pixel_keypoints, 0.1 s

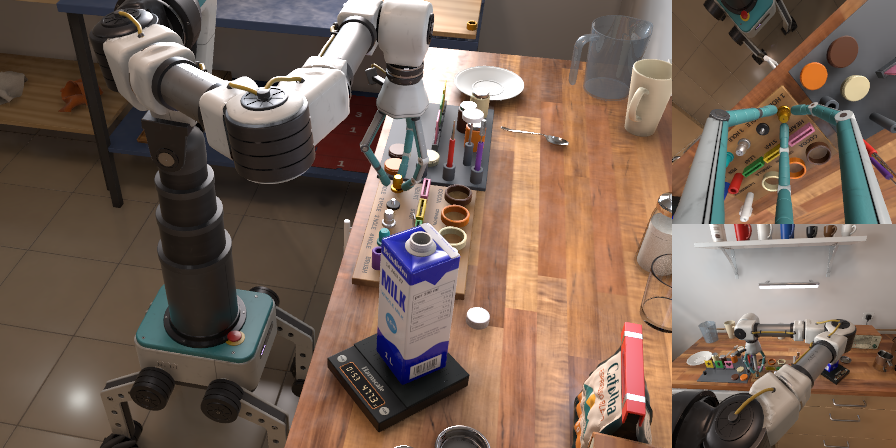R 109 -80 1394, 0 77 64, 99 -8 10, 25, tips 0 -19 199, 16 10 199, -16 10 200. Base. Camera 1770, 0 -77 -63

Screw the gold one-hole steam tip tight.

R565345500554439494568425506t500500500i500500500m499500499
